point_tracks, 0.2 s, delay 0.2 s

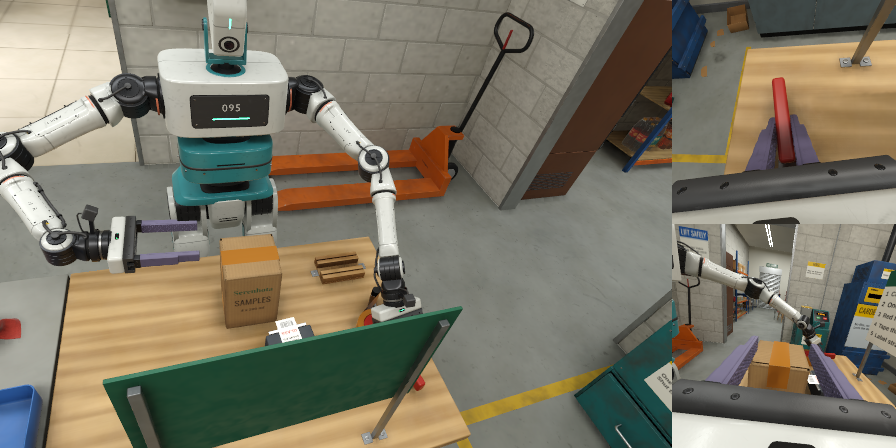R -327 37 934, 93 -4 35, 28 70 -66, 84. L 182 367 1086, 16 98 13, -88 20 -43, 22. Base. Camera 1793, 17 -72 -67
0: (133.7, 242.4, 0.892)
1: (190.8, 223.5, 0.968)
2: (193.1, 256.5, 0.900)
10: (397.1, 318.5, 1.070)
11: (396.9, 364.0, 1.077)
12: (409.7, 358.6, 1.095)
base: (0.000, 0.000, 0.000)

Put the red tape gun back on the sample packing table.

0: (133.5, 242.3, 0.892)
1: (190.7, 223.4, 0.968)
2: (192.9, 256.4, 0.900)
10: (396.8, 319.1, 1.072)
11: (399.8, 363.0, 1.084)
12: (405.9, 360.5, 1.092)
